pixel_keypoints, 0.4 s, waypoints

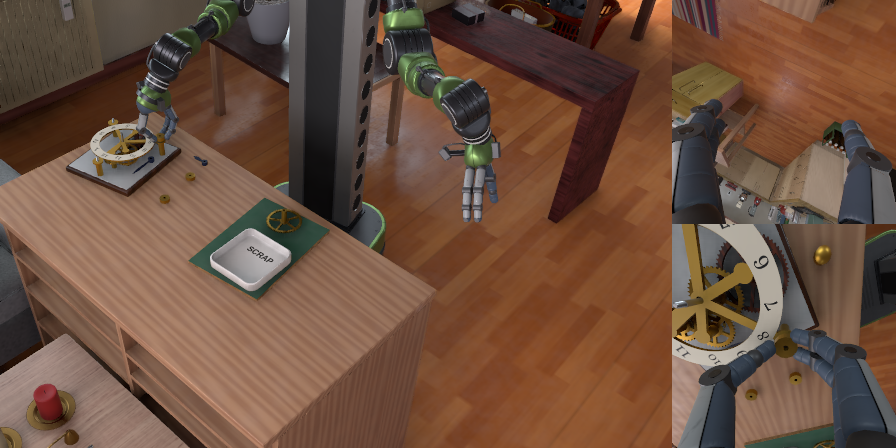R -471 -237 2013, -4 73 68, 76 -42 50, 16, tips 0 -17 144, 12 15 146, -12 17 146. L 309 -39 1585, 11 96 25, 47 -28 84, 126, tips 0 75 145, 12 -74 147, -12 -74 147. Base. Camera 2073, 4 -74 -67

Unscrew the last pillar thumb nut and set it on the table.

R319308501317370500331362501t500496500i500504500m500504500 L641387500655458500634485500 B500500500
